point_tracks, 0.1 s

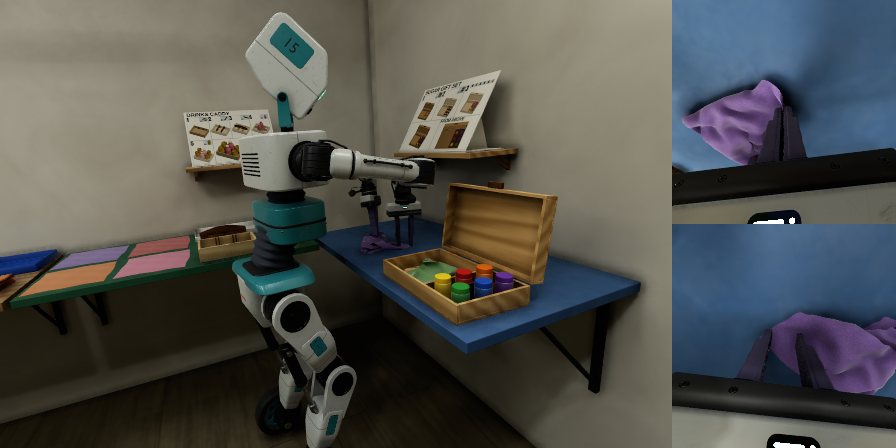R 277 78 1390, 8 97 24, -100 9 -2, 37. L 175 39 1515, 17 98 -1, 42 -7 90, 2. Base. Camera 1234, -8 -97 -23
0: (402.8, 213.2, 1.362)
1: (410.7, 241.7, 1.391)
2: (396.7, 242.9, 1.390)
10: (370.1, 204.9, 1.516)
11: (375.7, 231.6, 1.525)
12: (374.1, 232.1, 1.505)
base: (0.000, 0.000, 0.000)

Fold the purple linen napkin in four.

0: (402.8, 214.0, 1.362)
1: (410.2, 242.5, 1.391)
2: (397.3, 243.6, 1.390)
10: (370.2, 205.0, 1.517)
11: (375.6, 231.7, 1.524)
12: (374.2, 232.1, 1.506)
